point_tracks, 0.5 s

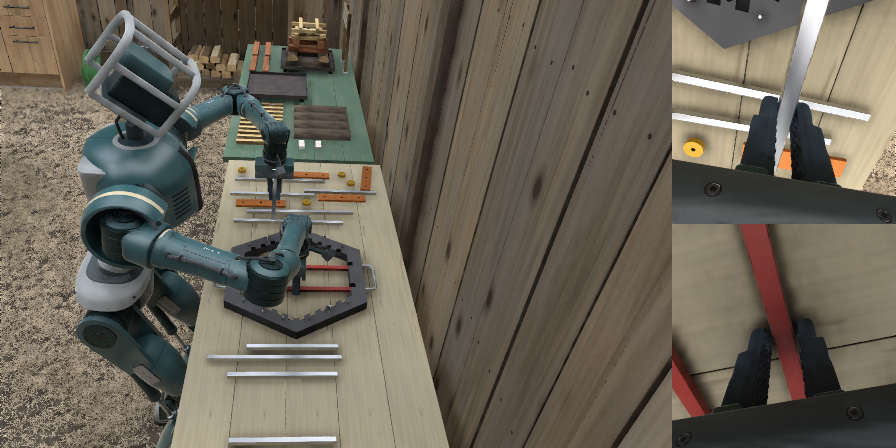R -110 173 1483, -6 81 59, 6 59 -80, 22. L -185 -86 1625, -7 81 59, -100 -2 -9, 12. Base. Camera 1037, 7 -81 -59
0: (296.0, 252.3, 1.412)
1: (295.0, 280.9, 1.500)
2: (295.0, 291.3, 1.466)
10: (273.7, 159.8, 1.554)
11: (268.3, 194.5, 1.623)
12: (278.9, 194.8, 1.626)
base: (0.000, 0.000, 0.000)

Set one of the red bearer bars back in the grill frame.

0: (296.7, 233.9, 1.364)
1: (295.7, 264.5, 1.452)
2: (295.7, 274.9, 1.418)
10: (273.4, 164.2, 1.532)
11: (269.9, 199.2, 1.602)
12: (276.6, 199.4, 1.604)
